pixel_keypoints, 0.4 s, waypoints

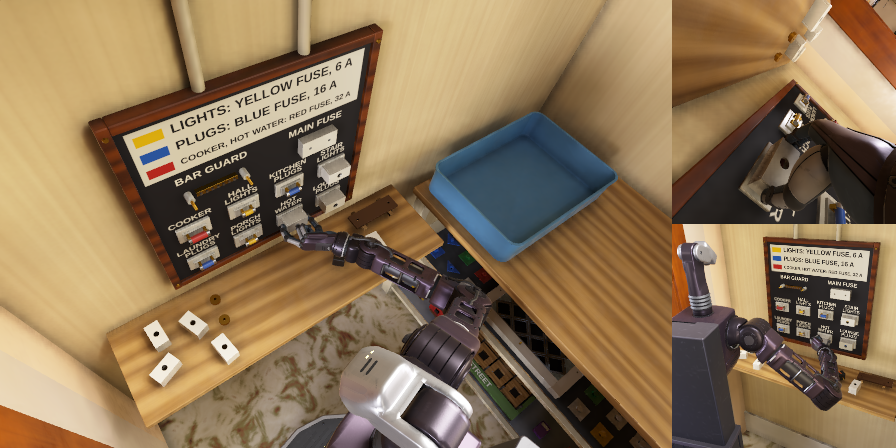R -99 -4 1135, -56 -71 42, -82 44 -36, 57, tips 13 9 105, 20 79 106, 5 78 105, -9 36 47, -18 35 43. Base. Camera 1906, 8 -55 -83

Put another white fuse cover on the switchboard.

R483540506468482504448497509t503540487i499483501m500477496r500500500l500500500
